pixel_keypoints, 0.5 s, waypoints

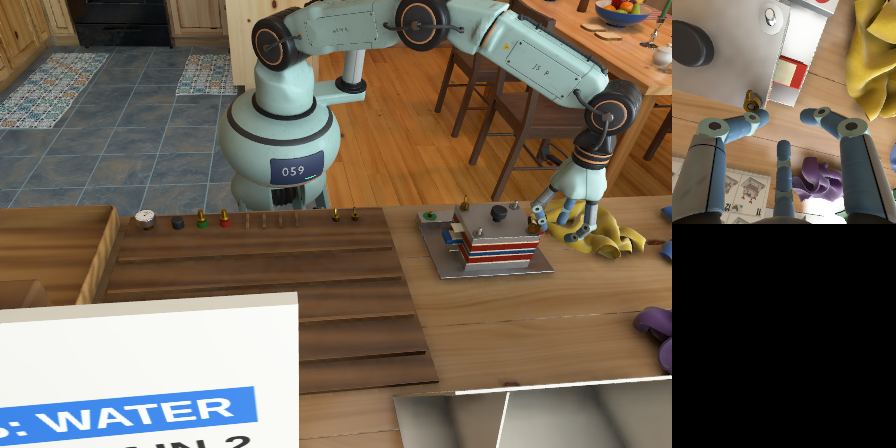R 436 4 913, -5 77 64, 100 9 -4, 42, tips 0 -28 146, 26 15 146, -25 14 147. Base. Camera 681, 5 -77 -63

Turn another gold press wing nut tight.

R726423504691498503718501504t500499500i500500500m500500500 B500500500
